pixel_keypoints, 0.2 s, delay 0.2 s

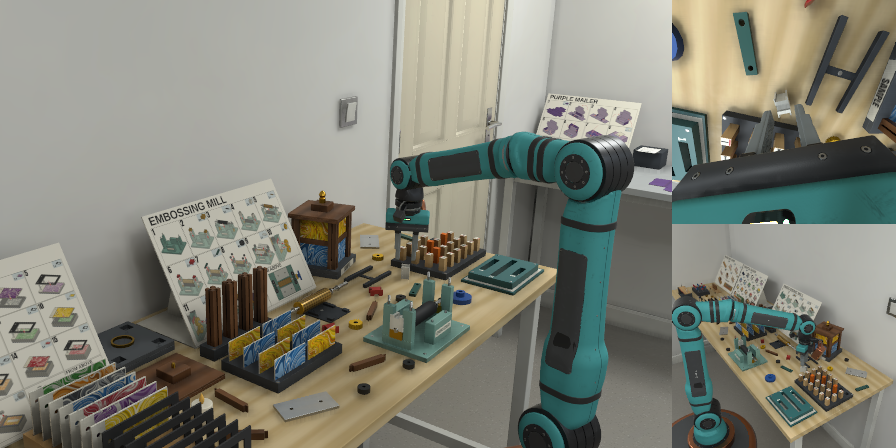R 184 81 1986, -2 95 32, -99 -7 12, 30. Base. Camera 756, 2 -95 -31

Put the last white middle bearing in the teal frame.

R570500507577564506559563506 B500500500
